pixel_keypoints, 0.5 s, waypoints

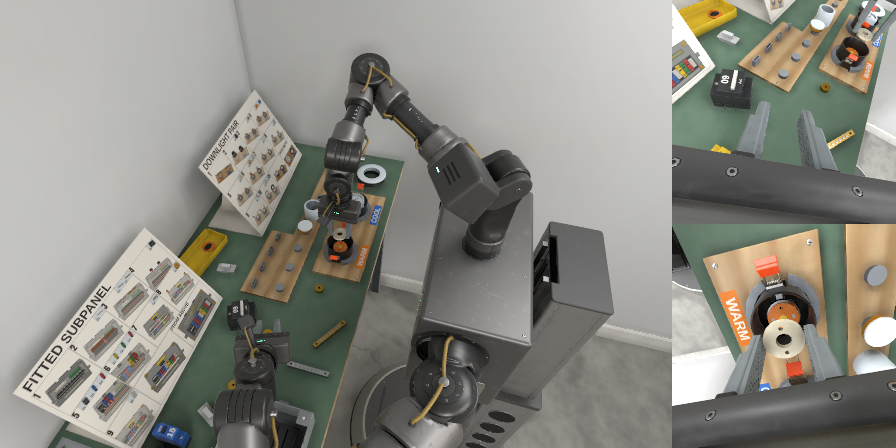R 11 23 1224, 1 66 75, -96 -20 19, 41. L -154 231 955, -5 -26 96, 100 -6 3, 30. Base. Camera 1024, -2 -66 -75

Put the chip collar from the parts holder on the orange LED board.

R502473510512518509495512508 L425694500 B500500500
